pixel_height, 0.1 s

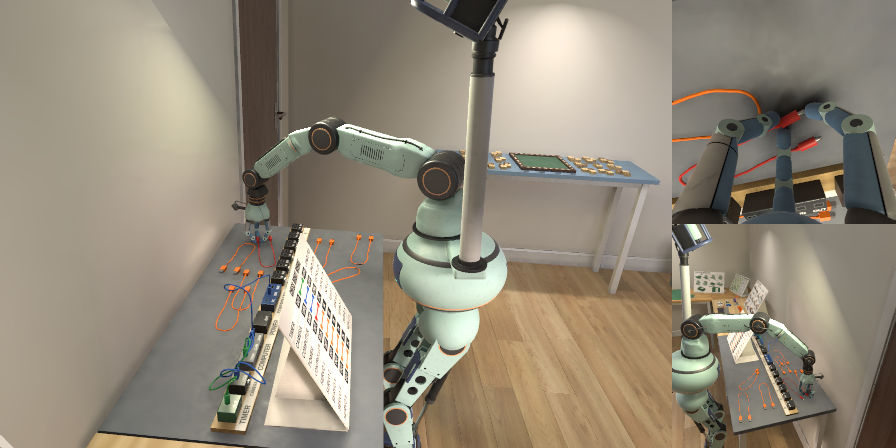R -261 827 1687, -1 100 7, 75 -4 66, 28, tips 0 -15 147, 31 18 147, -13 7 147. Base. Camera 843, 2 41 91, 100 -4 0

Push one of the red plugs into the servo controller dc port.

R257236021500500500502t500498500i500500500m500500500
